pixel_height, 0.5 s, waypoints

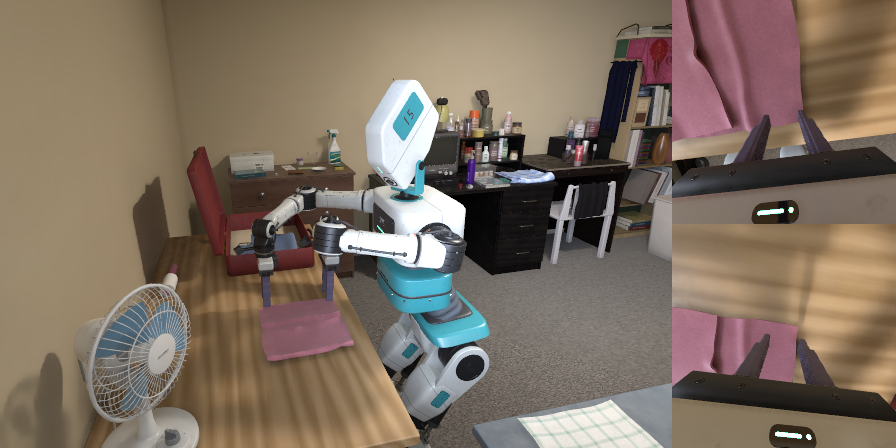R -257 730 1289, -4 100 0, -23 -1 97, 52. L -45 734 1329, -5 100 -1, -23 0 97, 52. Base. Camera 783, -1 34 94, 100 2 0

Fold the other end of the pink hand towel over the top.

R264302038500500501500 L326293038501500501500 B500500500
